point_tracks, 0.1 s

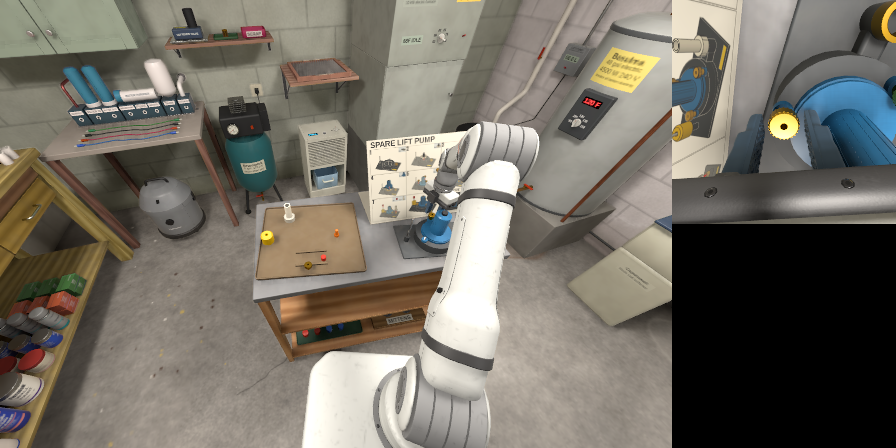R 363 -39 914, 0 69 72, 46 64 -62, 35. Base. Camera 730, 0 -67 -74
0: (441.7, 187.1, 0.827)
1: (426.6, 208.3, 0.930)
2: (436.9, 217.2, 0.897)
base: (0.000, 0.000, 0.000)

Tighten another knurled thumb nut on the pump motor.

0: (441.6, 187.2, 0.827)
1: (426.5, 210.5, 0.922)
2: (436.9, 214.9, 0.906)
